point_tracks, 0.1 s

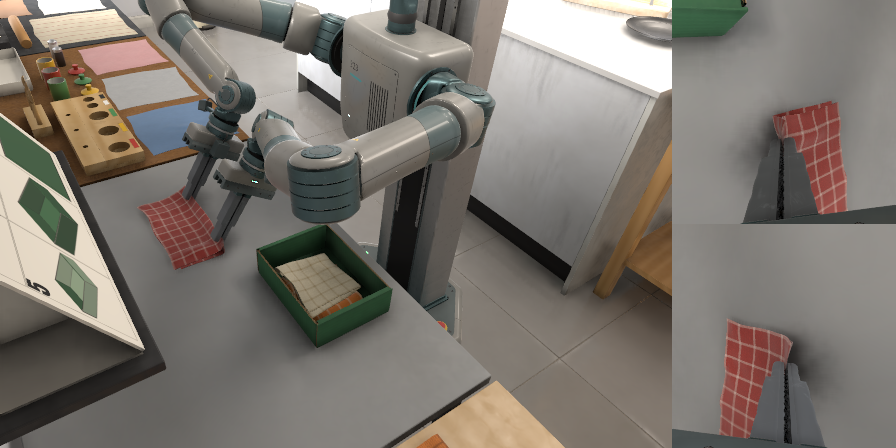R -349 -72 1235, -48 82 30, 68 14 72, 2. L -254 23 1124, -49 82 30, -68 -15 -71, 2. Base. Camera 1549, 4 -77 -64
0: (209.4, 149.3, 1.199)
1: (184.6, 191.9, 1.227)
2: (192.9, 193.6, 1.243)
10: (242.1, 187.4, 1.088)
11: (213.6, 233.1, 1.116)
12: (222.3, 234.4, 1.132)
base: (0.000, 0.000, 0.000)

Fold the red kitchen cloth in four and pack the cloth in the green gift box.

0: (209.8, 149.4, 1.200)
1: (181.8, 191.3, 1.222)
2: (195.6, 194.2, 1.249)
10: (242.1, 187.5, 1.087)
11: (210.6, 232.7, 1.110)
12: (225.1, 235.0, 1.137)
